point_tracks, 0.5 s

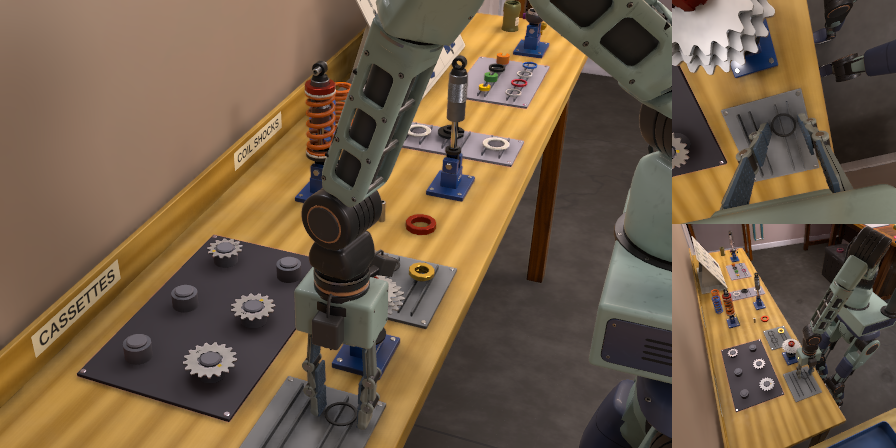R 7 223 1121, 0 85 53, 92 20 -33, 49. Base. Camera 806, 0 -85 -53
0: (340.7, 326.8, 1.058)
1: (315.1, 395.3, 1.133)
2: (366.3, 410.2, 1.110)
base: (0.000, 0.000, 0.000)

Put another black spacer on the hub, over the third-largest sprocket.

0: (340.7, 326.8, 1.058)
1: (319.9, 396.7, 1.130)
2: (361.3, 408.8, 1.112)
